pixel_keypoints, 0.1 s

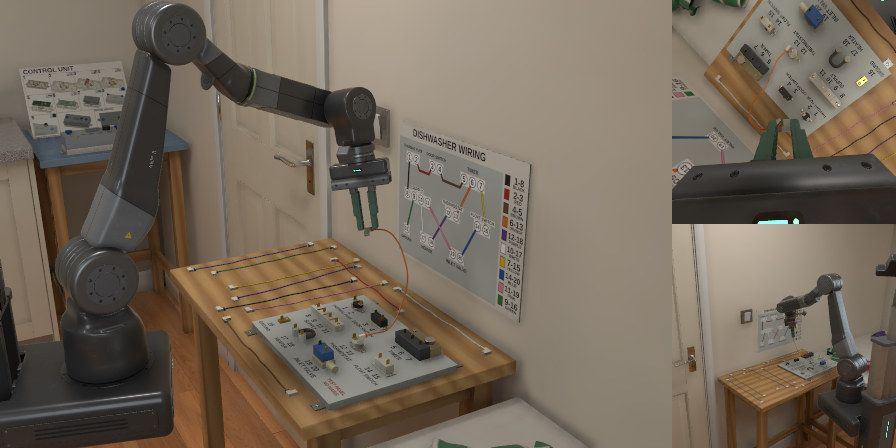R 61 -2 1507, 15 98 16, -97 11 23, 17. Base. Camera 723, -1 -94 -34

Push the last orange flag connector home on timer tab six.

R537386456552478465541481462 B500500500
